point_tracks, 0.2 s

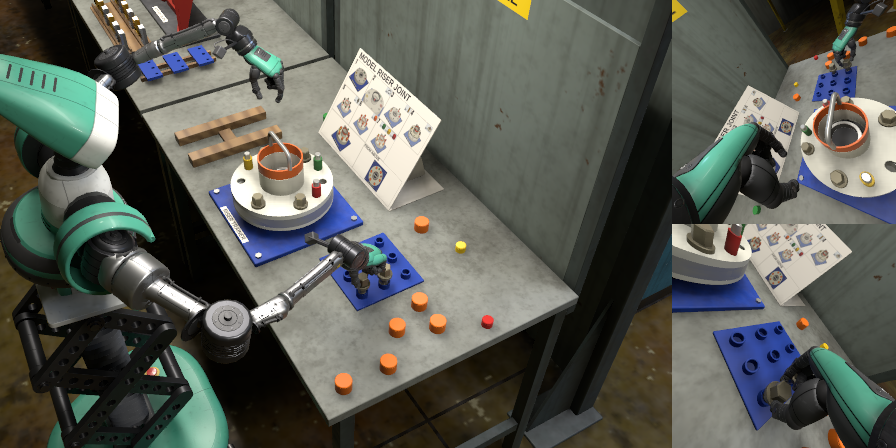R 63 131 1762, 1 72 69, 50 -60 62, 15, tips 15 25 124, 15 68 126, 7 43 74, -10 41 66, -21 40 59. L -181 -342 1931, 0 71 70, -95 -21 21, 22, tips 15 -21 124, 15 -73 125, 6 -43 74, -10 -40 66, -21 -39 60. Base. Camera 2220, -1 -72 -70
0: (361.5, 242.3, 1.679)
1: (357.3, 281.3, 1.751)
2: (364.2, 272.0, 1.773)
3: (0.015, 0.025, 0.124)
4: (0.015, 0.068, 0.126)
5: (0.007, 0.043, 0.074)
6: (-0.010, 0.041, 0.066)
7: (-0.021, 0.040, 0.059)
10: (264.7, 56.5, 1.848)
11: (260.4, 94.3, 1.936)
12: (275.1, 97.0, 1.927)
13: (0.015, -0.021, 0.124)
14: (0.015, -0.073, 0.125)
15: (0.006, -0.043, 0.074)
16: (-0.010, -0.040, 0.066)
17: (-0.021, -0.039, 0.060)
base: (0.000, 0.000, 0.000)

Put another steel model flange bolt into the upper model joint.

0: (361.6, 242.6, 1.680)
1: (358.9, 279.6, 1.757)
2: (362.8, 274.3, 1.769)
3: (0.016, 0.034, 0.122)
4: (0.016, 0.059, 0.123)
5: (0.007, 0.043, 0.072)
6: (-0.010, 0.041, 0.064)
7: (-0.021, 0.040, 0.057)
10: (264.8, 56.5, 1.848)
11: (260.5, 94.3, 1.936)
12: (275.1, 97.0, 1.927)
13: (0.016, -0.021, 0.124)
14: (0.015, -0.072, 0.125)
15: (0.006, -0.044, 0.074)
16: (-0.010, -0.040, 0.065)
